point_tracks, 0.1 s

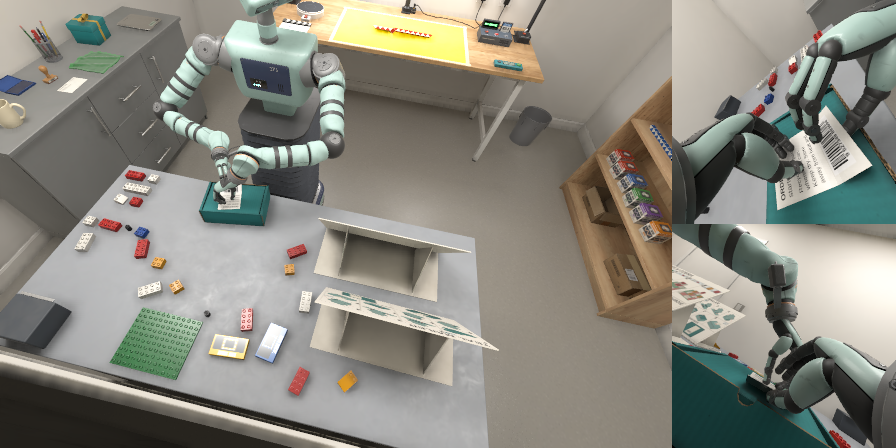R -386 -147 1104, 32 94 10, 5 9 -99, 23, tips 11 21 104, 18 56 105, 3 56 105. L -386 -89 1077, -8 57 82, 94 -24 25, 16, tips 16 -25 105, 18 -53 106, 4 -53 105. Base. Camera 1741, 7 -57 -82
0: (217.6, 150.9, 1.092)
1: (231.0, 182.9, 1.125)
2: (227.5, 182.4, 1.083)
3: (0.011, 0.021, 0.104)
4: (0.018, 0.056, 0.105)
5: (0.003, 0.056, 0.105)
10: (218.6, 174.6, 0.979)
11: (231.8, 197.0, 1.082)
12: (221.5, 199.1, 1.073)
13: (0.016, -0.025, 0.105)
14: (0.018, -0.053, 0.106)
15: (0.004, -0.053, 0.105)
base: (0.000, 0.000, 0.000)

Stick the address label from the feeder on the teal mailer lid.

0: (218.0, 148.8, 1.097)
1: (231.6, 180.7, 1.134)
2: (227.6, 180.0, 1.085)
3: (0.014, 0.016, 0.104)
4: (0.018, 0.057, 0.105)
5: (0.003, 0.058, 0.105)
10: (219.3, 176.3, 0.983)
11: (232.8, 198.4, 1.087)
12: (222.0, 200.7, 1.077)
13: (0.013, -0.025, 0.105)
14: (0.018, -0.054, 0.106)
15: (0.004, -0.056, 0.107)
